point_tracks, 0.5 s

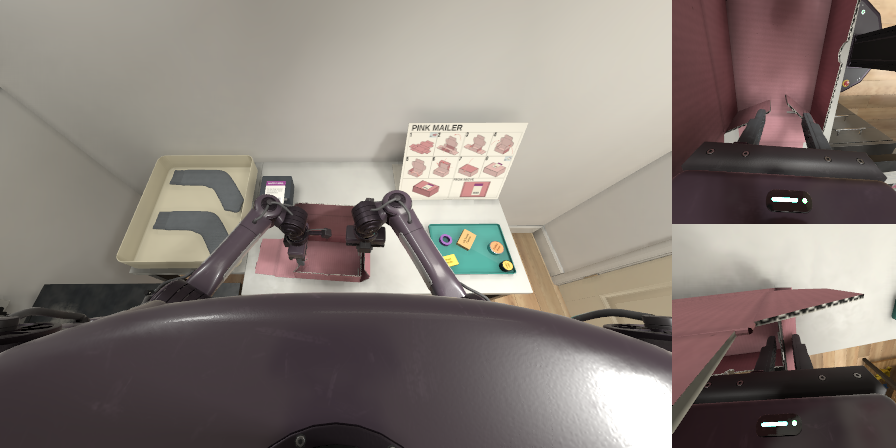R 92 80 782, 7 46 88, 99 4 -10, 22. L -114 104 822, 0 53 85, -8 85 -53, 52. Base. Head 0 63. Camera 855, 0 -45 -89
0: (364.7, 231.7, 0.676)
1: (356.9, 247.3, 0.784)
2: (369.9, 247.9, 0.779)
10: (297.1, 236.4, 0.720)
11: (300.1, 263.1, 0.803)
12: (303.3, 243.9, 0.841)
base: (0.000, 0.000, 0.000)
head: (-0.001, 1.099)

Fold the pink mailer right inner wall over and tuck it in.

0: (359.9, 231.6, 0.679)
1: (345.6, 246.2, 0.787)
2: (365.9, 248.0, 0.785)
10: (297.1, 238.5, 0.728)
11: (299.9, 264.9, 0.810)
12: (303.0, 245.4, 0.849)
head: (0.001, 1.098)
